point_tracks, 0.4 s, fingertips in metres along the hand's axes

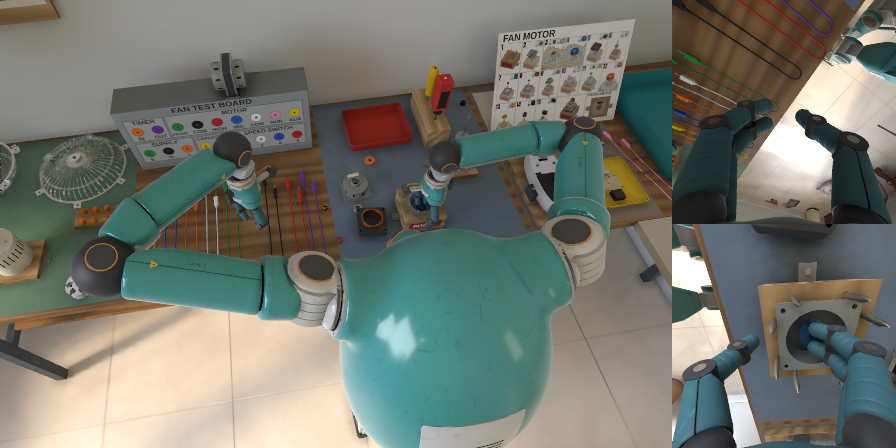R 243 -34 1193, -1 50 87, -16 -85 49, 54, tips 0 -37 145, 12 35 146, -12 35 146. L -191 -12 1023, 1 54 84, 62 66 -43, 25, tips 0 22 146, 12 -21 147, -12 -20 147. Base. Camera 1068, -1 -52 -85
0: (433.4, 185.0, 1.089)
1: (428.2, 222.1, 1.174)
2: (421.0, 199.2, 1.211)
3 thumb: (0.000, -0.037, 0.145)
4 index: (0.012, 0.035, 0.146)
5 middle: (-0.012, 0.035, 0.146)
10: (243.2, 186.6, 0.922)
11: (258.2, 224.1, 1.014)
12: (247.8, 211.6, 1.033)
13 thumb: (0.000, 0.022, 0.146)
14 index: (0.012, -0.021, 0.147)
15 middle: (-0.012, -0.020, 0.147)
base: (0.000, 0.000, 0.000)

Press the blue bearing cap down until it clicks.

0: (432.9, 187.3, 1.098)
1: (428.0, 224.5, 1.182)
2: (420.6, 201.2, 1.220)
4 index: (0.012, 0.037, 0.147)
5 middle: (-0.012, 0.037, 0.147)
10: (243.2, 186.5, 0.923)
11: (258.3, 224.1, 1.014)
12: (247.8, 211.6, 1.034)
14 index: (0.012, -0.020, 0.146)
15 middle: (-0.012, -0.019, 0.146)
